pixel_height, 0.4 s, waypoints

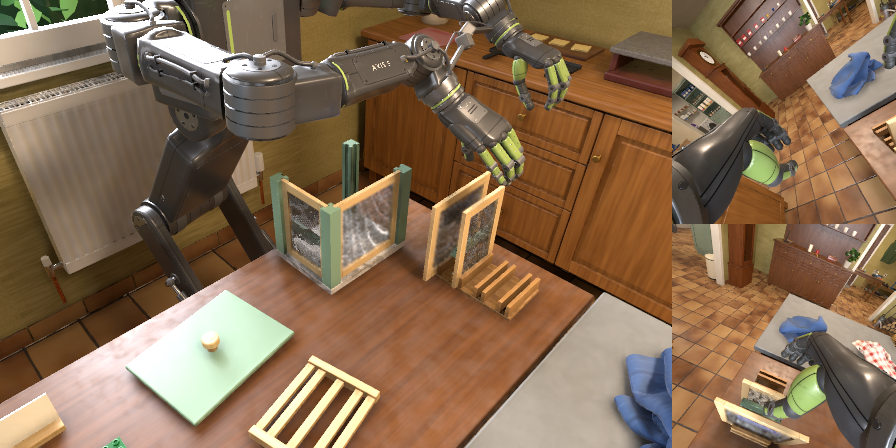R 268 455 775, 31 94 17, 69 -9 -72, 74, tips 15 2 124, 21 90 126, 4 92 125, -12 92 122, -28 95 107. L 403 427 957, 24 94 -23, -68 34 65, 24, tips 16 -27 124, 21 -66 125, 4 -66 125, -13 -67 122, -28 -69 109. Base. Camera 720, 0 60 80, 100 1 0

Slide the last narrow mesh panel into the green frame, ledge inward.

R486181224500500500465t500518500i500481500m500480500r500480500l501481502 L539102293500500500501t500500500i501500500m500500499r500500500l500500500 B500500500
